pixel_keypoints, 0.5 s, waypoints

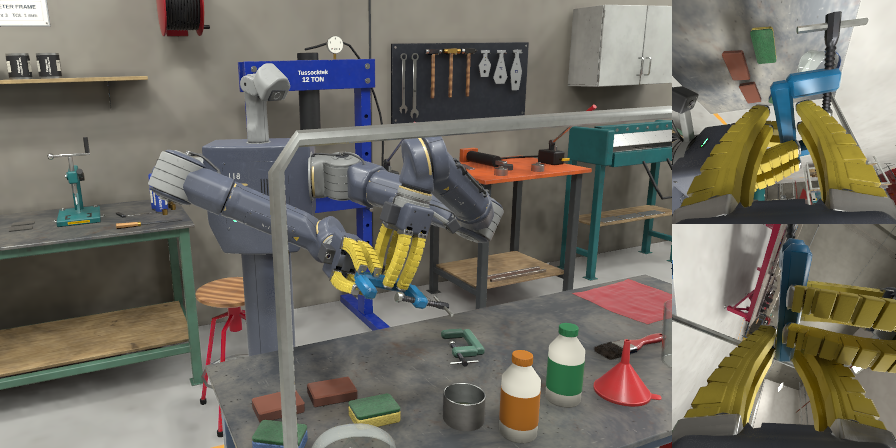R 55 103 1059, 32 29 -90, 30 -93 -20, 19. L 98 108 1088, -27 95 13, 34 22 -92, 32. Camera 704, -3 -97 -26

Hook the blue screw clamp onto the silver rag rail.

R507547500527588498531571501 L572481498560579496547566501
